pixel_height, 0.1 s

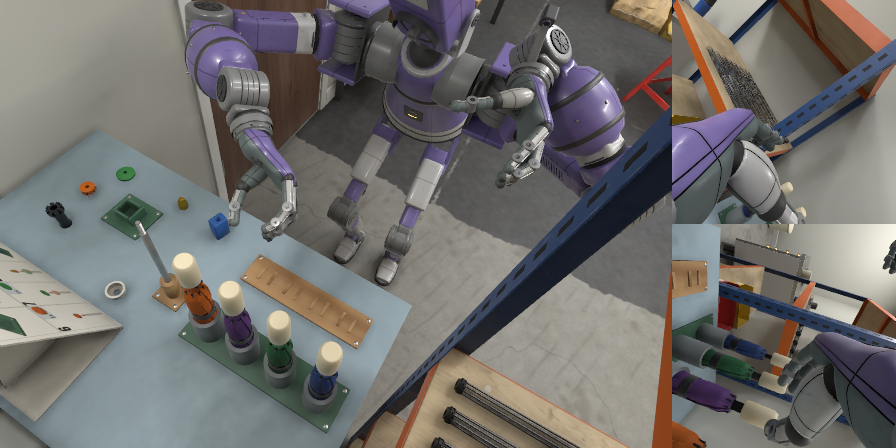R -72 533 350, -34 34 -88, 93 0 -36, 41, tips 15 19 124, 21 75 125, 4 75 125, -13 76 121. L 236 379 410, -89 9 -46, -46 -9 88, 96, tips 15 12 123, 21 -106 124, 4 -106 125, -13 -107 122. Camera 801, 8 83 56, 100 -10 0

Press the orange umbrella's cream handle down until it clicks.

R253224266500500500499t500500500i501500500m500500500 L482136422
